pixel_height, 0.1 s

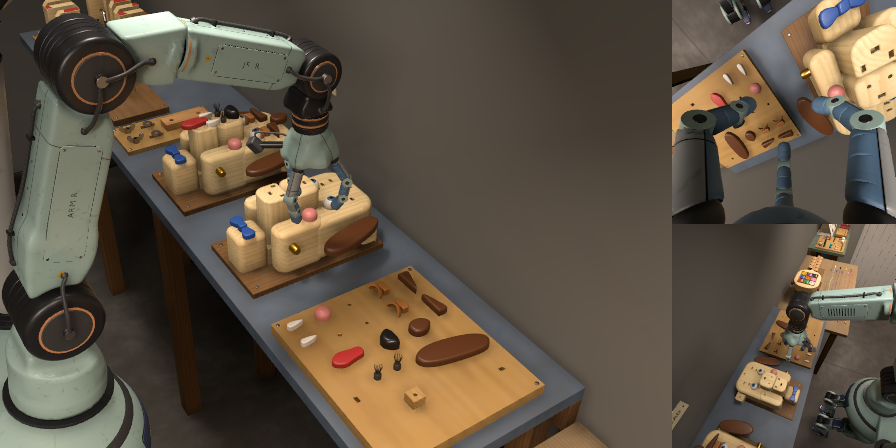R -32 760 1093, -1 100 1, 47 -1 88, 71, tips 0 -44 147, 38 22 146, -38 22 146. Base. Camera 957, 1 59 80, 100 -2 0

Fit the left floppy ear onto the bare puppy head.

R331214190500481499501t500499500i500500500m500500500
